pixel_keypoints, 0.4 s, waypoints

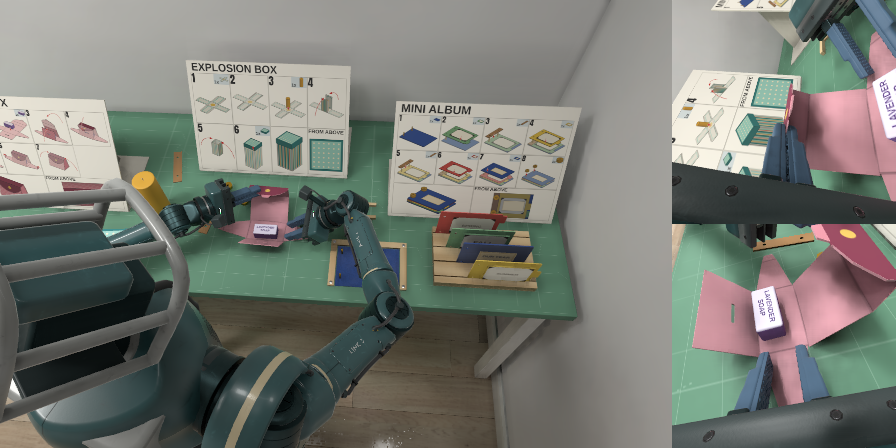R -115 16 1215, -73 27 63, 12 -85 51, 26. L -205 -83 1198, 83 -35 43, -2 75 66, 0. Base. Camera 1056, -3 -52 -85

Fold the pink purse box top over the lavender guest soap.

R488490503453521504456498504 L375466499419449500420444505 B500500500
